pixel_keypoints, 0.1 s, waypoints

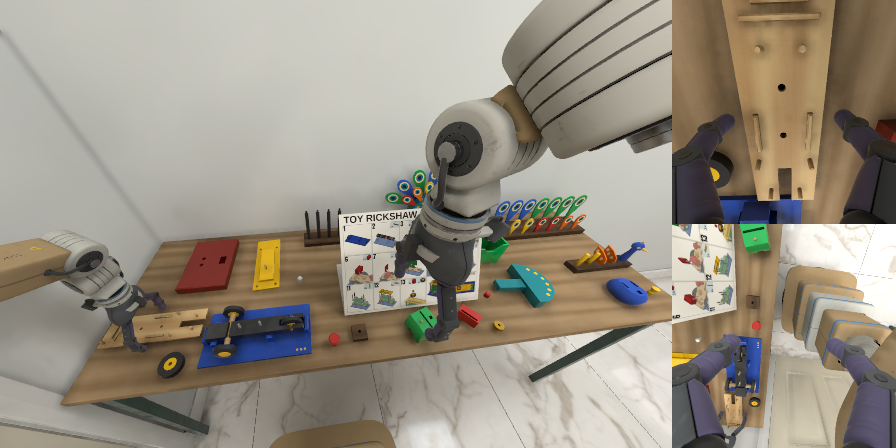R 118 112 336, -1 76 66, 21 64 -74, 85, tips 0 -51 146, 0 50 147. L -504 279 615, -1 75 66, -14 -66 74, 99, tips 0 58 146, 0 -57 147. Base. Head -7 41. Camera 1401, 0 -75 -66

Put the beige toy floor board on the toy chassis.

R603526501563570496594659506t500500500i500500500 L292618507328620510307688502t500500500i500500500 B500500500
